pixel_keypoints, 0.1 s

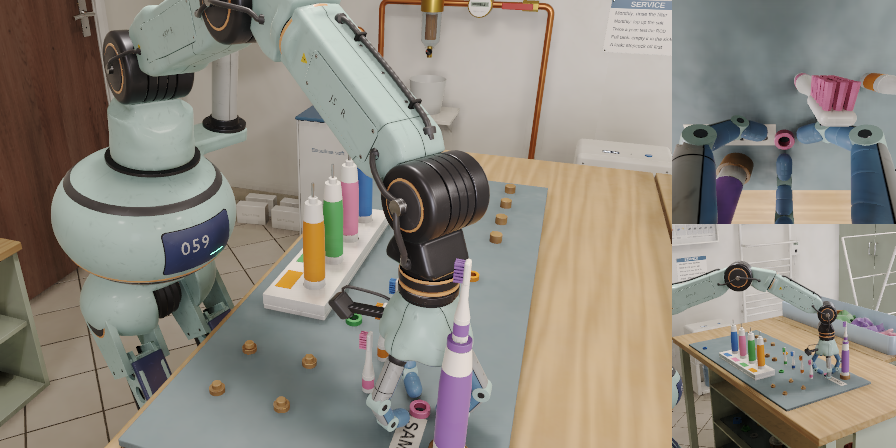R 91 201 674, 0 90 43, 77 -28 58, 35, tips 0 -28 133, 20 12 132, -21 12 132. Base. Camera 486, 0 -90 -43

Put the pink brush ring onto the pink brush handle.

R589642503569793508595767497t500505500i497498501m503498501
